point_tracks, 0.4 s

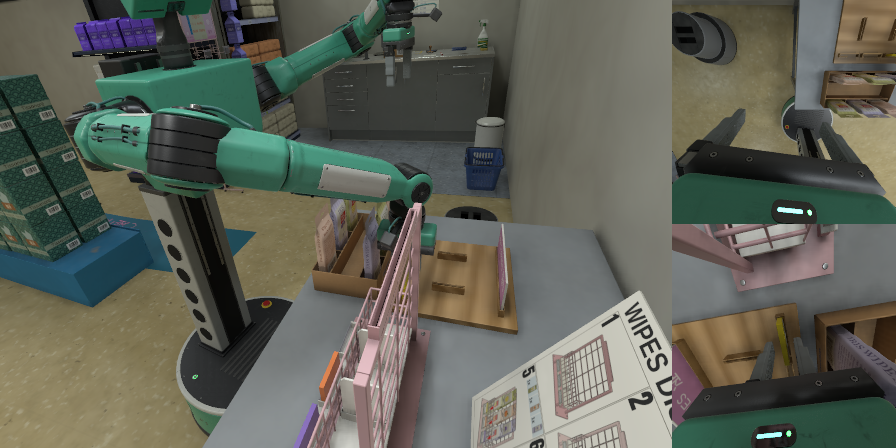R 150 108 760, 9 86 51, -94 -9 33, 29. L 173 -401 977, 9 86 51, -49 48 -73, 110. Base. Camera 562, -9 -86 -51
0: (405.8, 225.6, 0.700)
1: (417.1, 275.2, 0.752)
2: (394.0, 272.1, 0.768)
10: (398.3, 26.8, 0.915)
11: (389.1, 81.2, 0.929)
12: (406.4, 72.4, 1.024)
base: (0.000, 0.000, 0.000)

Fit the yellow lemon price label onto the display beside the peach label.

0: (406.1, 232.7, 0.709)
1: (417.3, 281.3, 0.761)
2: (394.5, 278.1, 0.777)
